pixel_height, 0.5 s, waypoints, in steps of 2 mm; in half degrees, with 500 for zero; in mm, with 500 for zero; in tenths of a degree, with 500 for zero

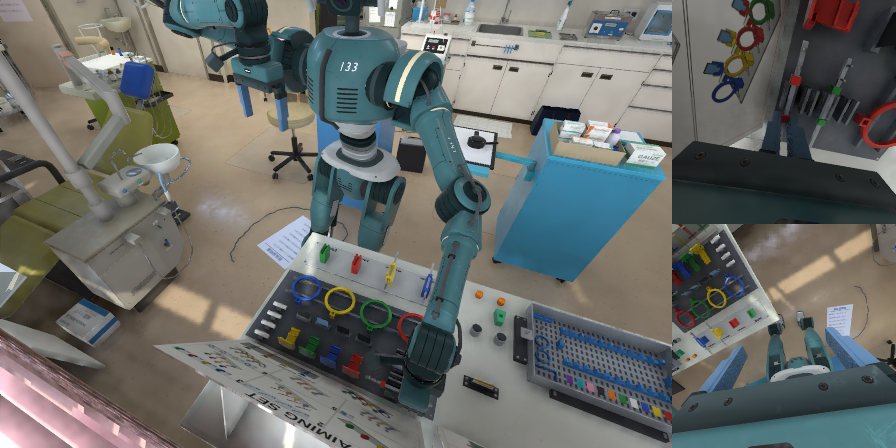R -164 305 680, 0 100 0, -78 0 63, 110. L 145 673 212, -1 100 0, 38 0 92, 10. Base. Camera 1533, 0 69 73, 100 0 0

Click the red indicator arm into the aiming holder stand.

R264117614 L399347458498464501490 B500500500
